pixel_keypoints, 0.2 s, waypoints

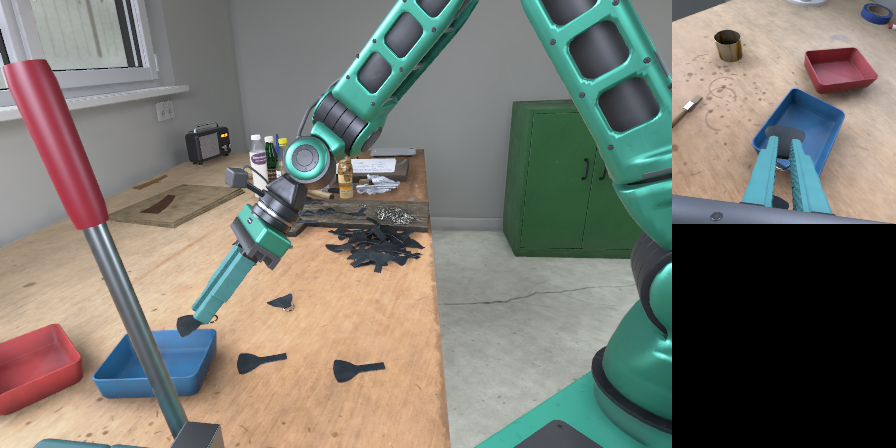R -200 130 666, -59 81 2, -39 -30 87, 16. Camera 460, -5 -93 -35

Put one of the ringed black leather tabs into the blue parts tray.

R389537506342635517341626497
